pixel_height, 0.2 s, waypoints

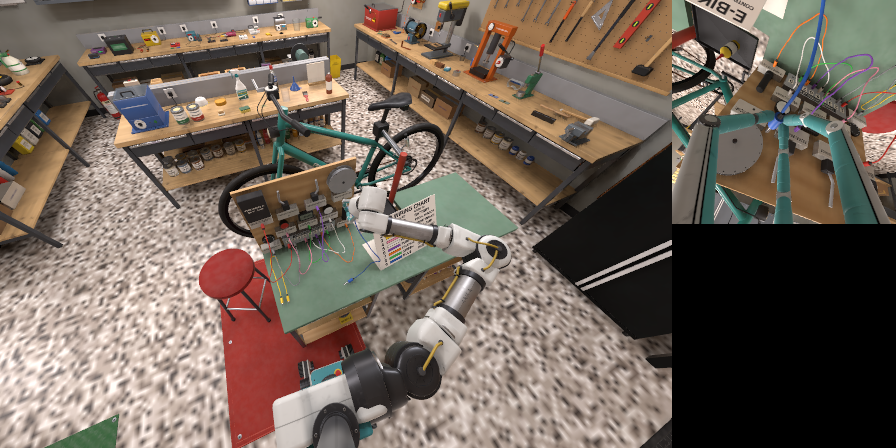R 47 759 626, -22 83 52, -92 0 -38, 6, tips 0 -21 198, 4 2 200, -4 1 200. Base. Camera 1165, -1 80 59, 100 1 0

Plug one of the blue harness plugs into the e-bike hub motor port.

R349209352502497501532t500525491i464480478m535480479
